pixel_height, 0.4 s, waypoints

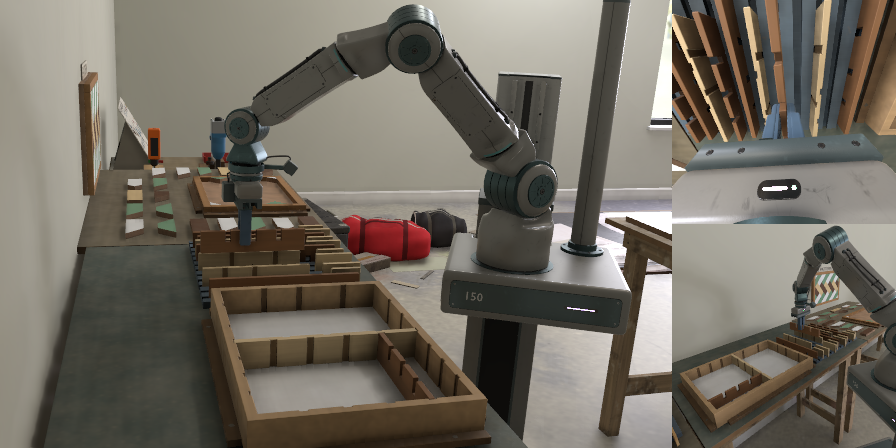R -163 417 1399, -1 100 1, 28 1 -96, 8. Base. Camera 502, 1 26 96, 100 -5 0

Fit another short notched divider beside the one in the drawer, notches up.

R273248111499446500492 B500500500
